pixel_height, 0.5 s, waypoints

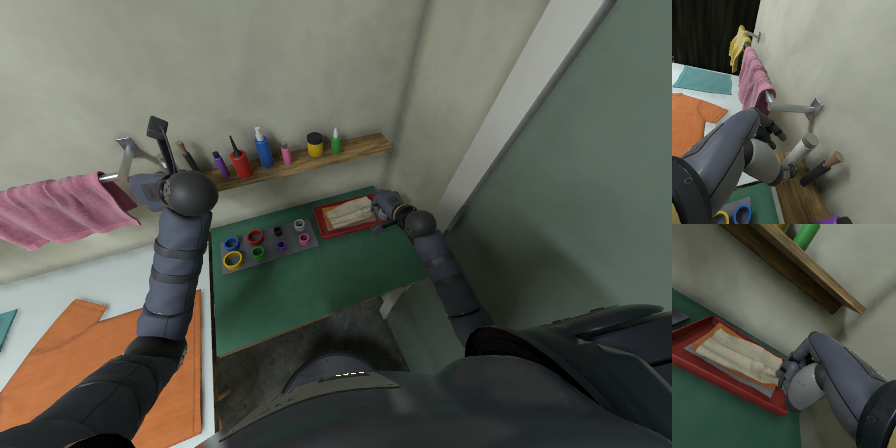R 126 576 479, -19 91 37, -27 -41 87, 0, tips 21 44 80, 18 48 124, 6 44 74, -10 40 66, -23 39 59. L -381 345 390, -25 50 83, 96 0 29, 23, tips 15 -20 124, 15 -74 125, 6 -43 74, -9 -40 66, -22 -39 59. Base. Camera 652, 0 81 59, 100 0 0

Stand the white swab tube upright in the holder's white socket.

R373209076t500500501i500499500m500500501r500500501l500500500 L170167304500500500499t500500500i499500500m500500500r500500500l500500500 B500500500
